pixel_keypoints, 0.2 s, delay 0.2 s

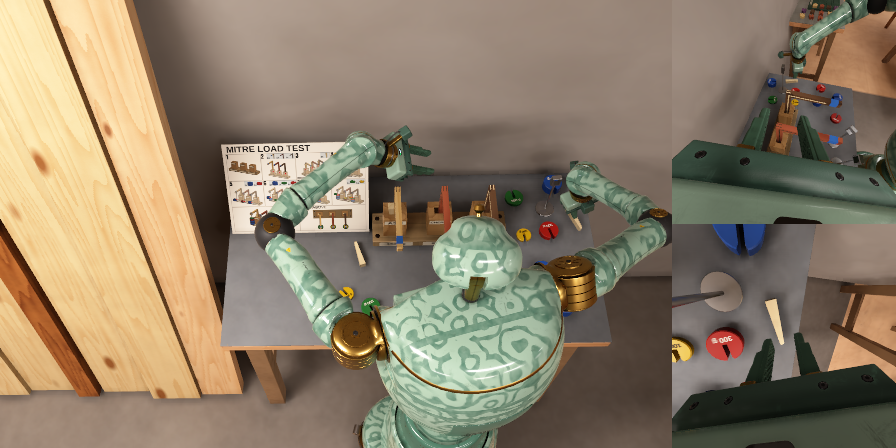R 721 -37 2144, 25 42 87, 91 -40 -7, 29. L 231 -157 1843, 83 10 55, 11 94 -33, 40. Base. Camera 1961, -5 -48 -87

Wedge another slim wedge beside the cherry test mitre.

R740463515731494514746484514 L552396500591423500587391500 B500500500
